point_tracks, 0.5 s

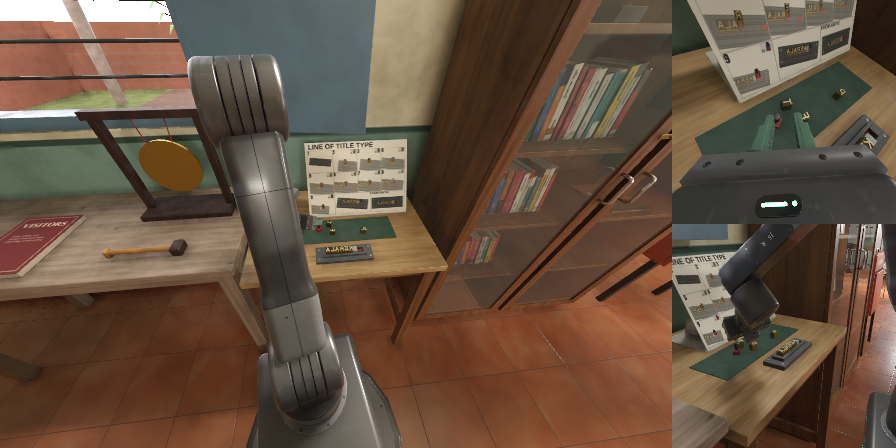R -76 -9 824, 49 3 87, 86 16 -49, 27. Camera 619, 0 -75 -67
0: (292.9, 219.1, 0.719)
1: (309.1, 219.4, 0.835)
2: (319.5, 221.5, 0.812)

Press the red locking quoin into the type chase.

0: (288.0, 214.4, 0.746)
1: (307.3, 218.3, 0.857)
2: (314.8, 224.6, 0.830)
